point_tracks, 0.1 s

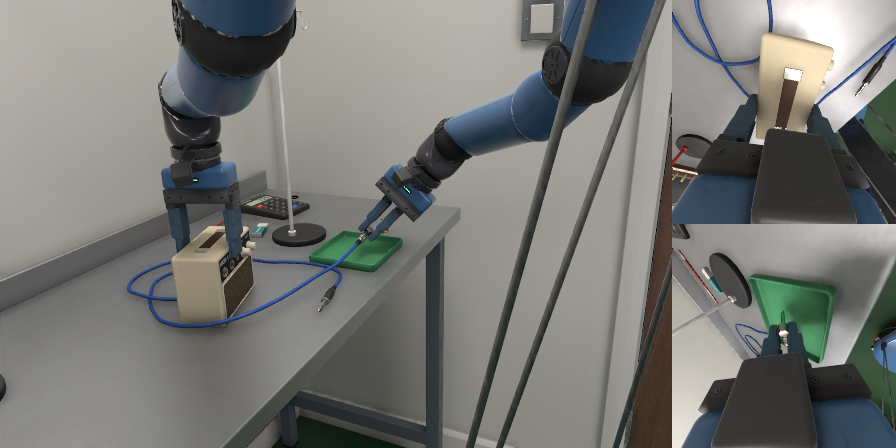R 63 10 1060, -63 69 36, 71 70 -10, 14. L -186 33 850, 5 94 33, 98 1 -19, 70. Base. Camera 1206, -5 -94 -33
0: (413.8, 181.7, 1.016)
1: (363.0, 222.1, 1.061)
2: (376.1, 235.0, 1.058)
10: (197.6, 165.9, 0.811)
11: (237.3, 246.1, 0.842)
12: (179.8, 244.9, 0.859)
base: (0.000, 0.000, 0.000)

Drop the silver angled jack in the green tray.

0: (413.8, 181.8, 1.016)
1: (358.3, 217.6, 1.063)
2: (380.8, 239.6, 1.057)
10: (198.2, 165.8, 0.813)
11: (245.0, 246.4, 0.841)
12: (172.2, 244.5, 0.862)
